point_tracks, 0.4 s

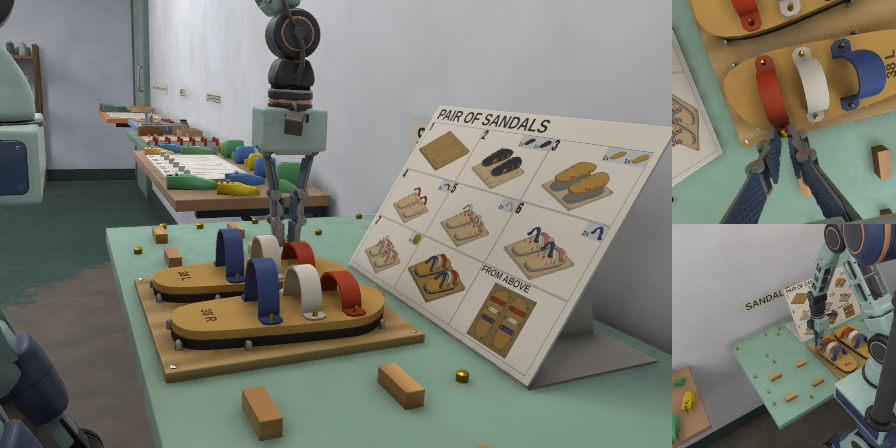R -74 11 864, -5 97 24, -91 5 -41, 12. Base. Camera 283, 5 -97 -23
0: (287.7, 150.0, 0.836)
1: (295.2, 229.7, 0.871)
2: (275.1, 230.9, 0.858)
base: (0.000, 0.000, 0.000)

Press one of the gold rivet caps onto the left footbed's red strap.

0: (288.0, 156.7, 0.838)
1: (291.8, 236.1, 0.871)
2: (279.2, 236.9, 0.863)
